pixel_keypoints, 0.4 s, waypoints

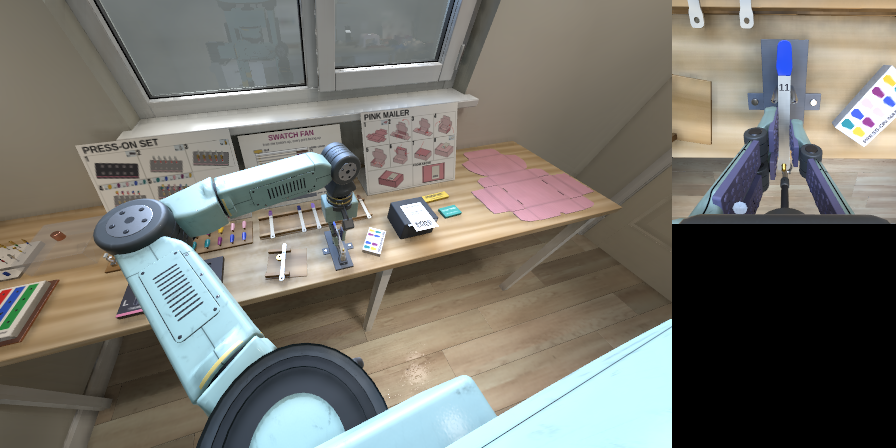R 8 36 661, 0 67 74, 96 -20 18, 10. Base. Camera 590, 0 -67 -74

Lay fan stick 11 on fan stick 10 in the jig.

R502476512498521512506519510
